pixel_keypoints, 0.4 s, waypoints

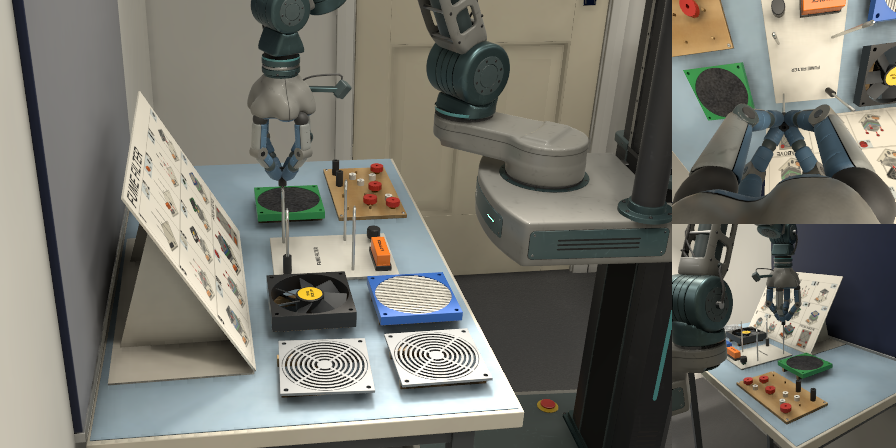R -88 -92 1445, -2 90 44, -69 30 -65, 8, tips 0 -14 157, 14 0 157, 0 13 157, -13 0 157. Base. Camera 696, 1 -90 -44

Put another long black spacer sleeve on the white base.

R445350514451450512441454515t500508496i485500492m500486492r515500492 B500500500
